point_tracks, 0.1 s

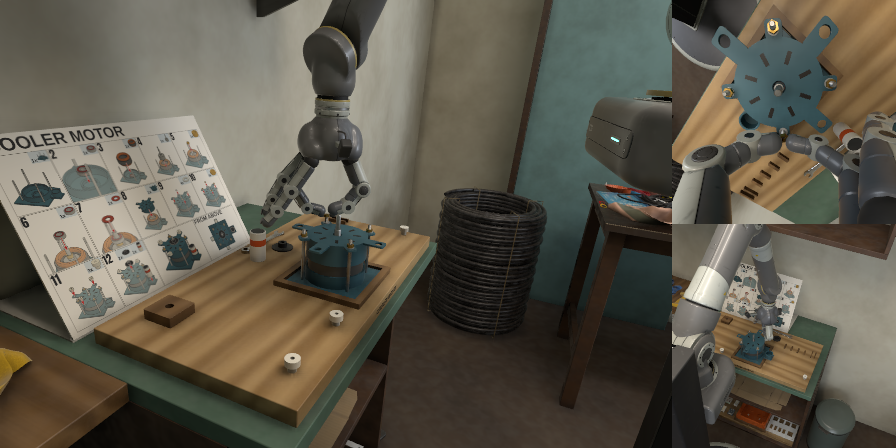R -18 -19 801, -6 94 34, -98 2 -22, 4, tips 0 -15 158, 30 109 170, 0 12 160, -30 106 170. Camera 379, 6 -94 -34
0: (329.0, 147.5, 0.760)
1: (331.7, 212.8, 0.803)
2: (319.0, 212.9, 0.798)
3: (0.000, -0.015, 0.158)
4: (0.030, 0.109, 0.170)
5: (0.000, 0.012, 0.160)
6: (-0.030, 0.106, 0.170)

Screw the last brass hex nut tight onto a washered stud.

0: (328.9, 150.4, 0.762)
1: (330.5, 215.4, 0.804)
2: (319.8, 215.5, 0.800)
3: (0.000, -0.012, 0.156)
4: (0.030, 0.113, 0.167)
5: (0.000, 0.008, 0.158)
